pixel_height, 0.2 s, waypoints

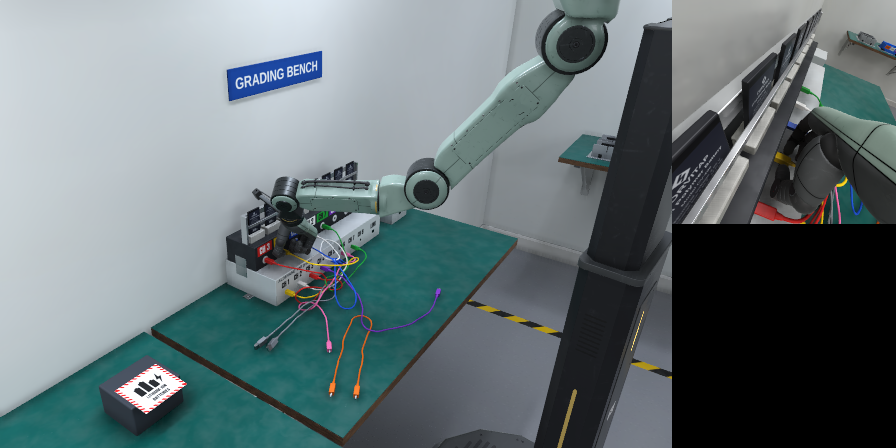R -130 762 1327, -33 94 1, 60 20 78, 9, tips 22 37 129, 23 77 131, 8 53 86, -13 49 77. Base. Camera 860, 1 45 90, 100 -2 0

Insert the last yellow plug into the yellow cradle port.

R289256097500503500499t500500500i500500500m500500503r500499503
